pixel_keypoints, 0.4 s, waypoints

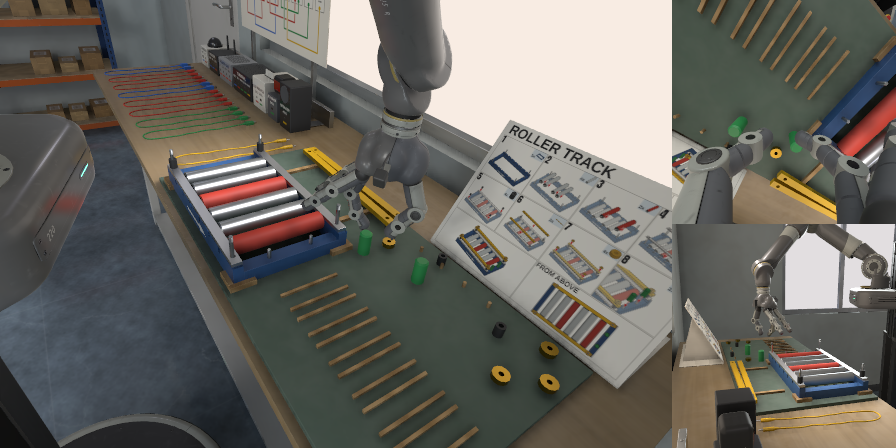R 75 -2 711, -12 80 59, -92 -31 24, 28, tips 0 -27 176, 30 124 157, 0 25 178, -30 124 157. Base. Camera 1363, 8 -81 -58

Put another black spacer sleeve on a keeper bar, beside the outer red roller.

R639453414632555417601535431t500500500i500500501m500500500r500500500 B500500500
